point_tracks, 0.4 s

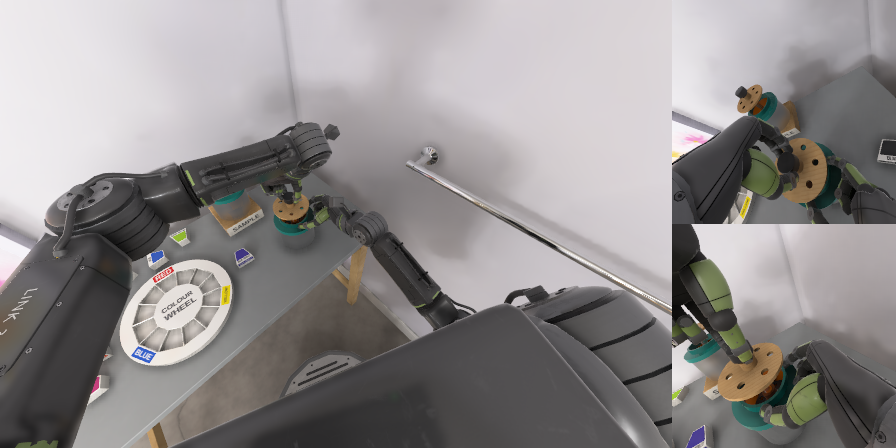R -88 -24 657, -83 30 47, 4 -82 58, 41, tips 23 9 124, 19 85 126, 7 44 72, -10 40 64, -21 40 58. L -127 -74 596, 0 61 79, 84 43 -33, 24, tips 16 -24 124, 23 -63 125, 6 -63 125, -10 -41 64, -21 -40 57. Base. Camera 608, 0 -61 -79
0: (339.1, 200.8, 0.600)
1: (303.6, 223.3, 0.639)
2: (306.0, 206.8, 0.674)
3: (0.023, 0.009, 0.124)
4: (0.019, 0.085, 0.126)
5: (0.007, 0.044, 0.072)
6: (-0.010, 0.040, 0.064)
7: (-0.021, 0.040, 0.058)
10: (278.3, 157.3, 0.501)
11: (293.7, 198.5, 0.589)
12: (280.9, 192.0, 0.604)
13: (0.016, -0.024, 0.124)
14: (0.023, -0.063, 0.125)
15: (0.006, -0.063, 0.125)
16: (-0.010, -0.041, 0.064)
17: (-0.021, -0.040, 0.057)
base: (0.000, 0.000, 0.000)

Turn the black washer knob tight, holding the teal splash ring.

0: (338.2, 203.9, 0.610)
1: (304.0, 226.5, 0.651)
2: (306.3, 211.0, 0.686)
3: (0.015, 0.010, 0.124)
4: (0.015, 0.085, 0.126)
10: (278.4, 157.2, 0.503)
11: (288.1, 198.8, 0.589)
12: (286.8, 191.3, 0.606)
13: (0.015, -0.035, 0.122)
14: (0.023, -0.057, 0.124)
15: (0.006, -0.056, 0.123)
16: (-0.010, -0.041, 0.059)
17: (-0.020, -0.041, 0.055)
